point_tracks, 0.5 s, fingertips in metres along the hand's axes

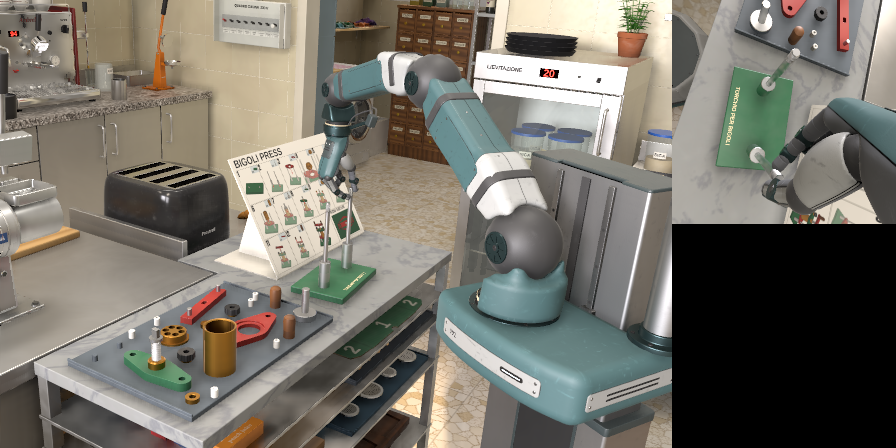R 33 -75 1619, 46 67 58, -70 68 -23, 3, tips 14 34 124, 16 59 125, 7 44 65. Base. Camera 670, 6 -94 -33
0: (324.7, 152.6, 1.549)
1: (352.5, 187.3, 1.621)
2: (345.6, 193.8, 1.616)
3 thumb: (0.014, 0.034, 0.124)
4 index: (0.016, 0.059, 0.125)
5 middle: (0.007, 0.044, 0.065)
base: (0.000, 0.000, 0.000)

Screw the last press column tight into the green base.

0: (325.3, 144.4, 1.628)
1: (351.9, 188.3, 1.617)
2: (345.7, 191.9, 1.629)
3 thumb: (0.017, 0.047, 0.120)
4 index: (0.018, 0.049, 0.121)
5 middle: (0.007, 0.044, 0.064)
